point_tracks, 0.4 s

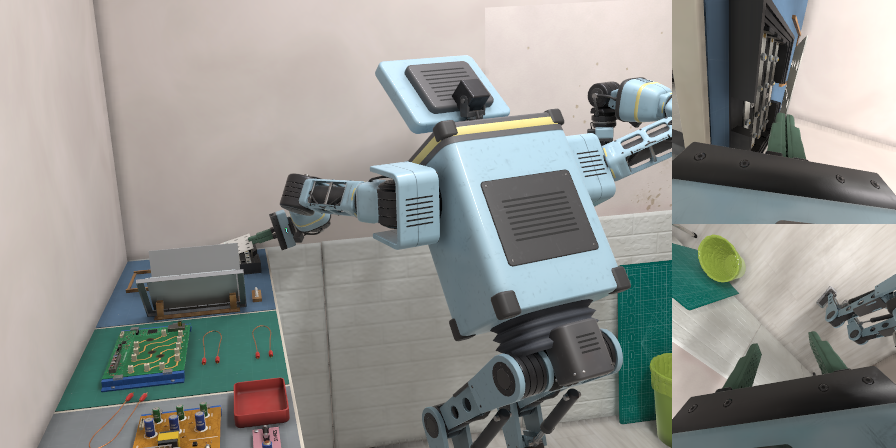R 761 -158 2051, 6 97 24, -33 24 -91, 67. L -254 50 2190, -94 33 -10, -30 -92 -25, 0. Base. Camera 1411, -6 -97 -24
0: (603.3, 125.4, 2.023)
1: (602.0, 165.0, 2.091)
2: (602.2, 170.3, 2.012)
10: (288.8, 226.3, 2.202)
11: (250.4, 236.3, 2.187)
12: (252.6, 242.4, 2.192)
base: (0.000, 0.000, 0.000)

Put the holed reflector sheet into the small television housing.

10: (288.4, 230.7, 2.205)
11: (249.9, 240.3, 2.190)
12: (252.1, 246.5, 2.195)
